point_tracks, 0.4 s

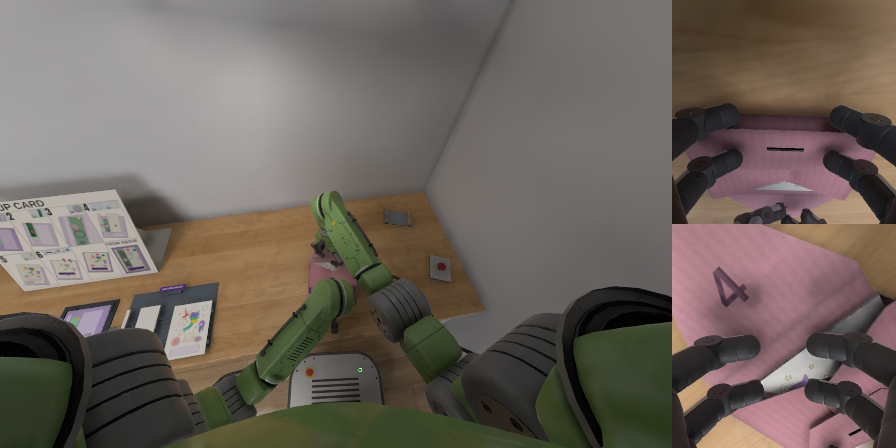R -18 119 801, 1 66 75, 79 45 -41, 29, tips 18 -22 130, 18 22 131, -18 22 131, -18 -22 131. L -10 231 723, -1 28 96, -100 3 -2, 61, tips 19 38 139, 18 -38 139, -18 -39 139, -18 38 139. Base. Head -2 55. Camera 747, 0 -57 -82
0: (328.9, 235.6, 0.710)
1: (324.7, 252.7, 0.811)
2: (335.3, 259.7, 0.791)
3: (0.018, -0.022, 0.130)
4: (0.018, 0.022, 0.131)
5: (-0.018, 0.022, 0.131)
6: (-0.018, -0.022, 0.131)
10: (331.7, 295.5, 0.608)
11: (319.3, 295.0, 0.722)
12: (344.3, 294.0, 0.724)
13: (0.019, 0.038, 0.139)
14: (0.018, -0.038, 0.139)
15: (-0.018, -0.039, 0.139)
16: (-0.018, 0.038, 0.139)
base: (0.000, 0.000, 0.000)
head: (-0.043, 0.959)

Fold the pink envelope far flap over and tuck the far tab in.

0: (329.7, 236.6, 0.721)
1: (323.8, 253.6, 0.820)
2: (337.0, 253.6, 0.820)
3: (0.019, -0.023, 0.131)
4: (0.018, 0.023, 0.131)
10: (331.5, 296.0, 0.609)
11: (319.2, 295.6, 0.723)
12: (344.1, 294.5, 0.725)
15: (-0.018, -0.038, 0.139)
16: (-0.018, 0.039, 0.139)
head: (-0.043, 0.957)
